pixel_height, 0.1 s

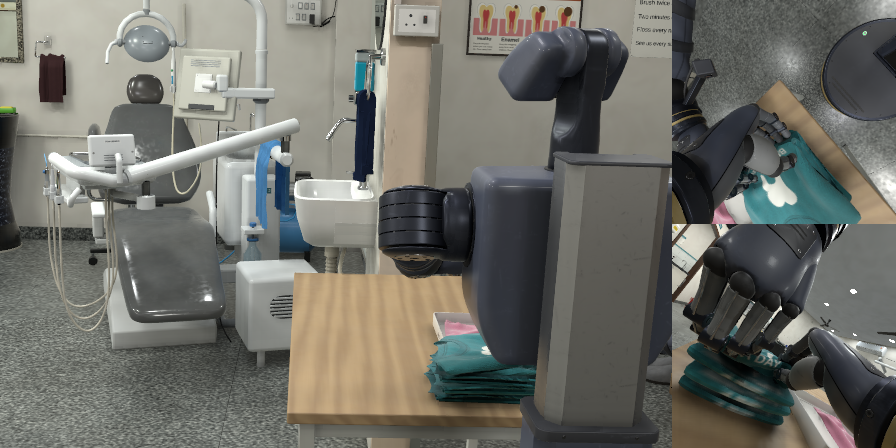R 420 615 1732, -79 62 4, -62 -79 3, 0, tips 17 40 125, 22 56 127, 4 52 128, -12 47 122, -27 49 109. L 428 602 1622, -63 77 3, -77 -63 4, 27, tips 15 -26 124, 21 -67 125, 4 -68 125, -13 -68 121, -27 -70 109. Base. Camera 705, 1 21 98, 100 -3 0

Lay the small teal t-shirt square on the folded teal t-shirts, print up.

R525343090t503538479i496474488m501485492l500500500 L542356105500500500499t500501500i500500500m500500500r500500500l500500501 B500500500
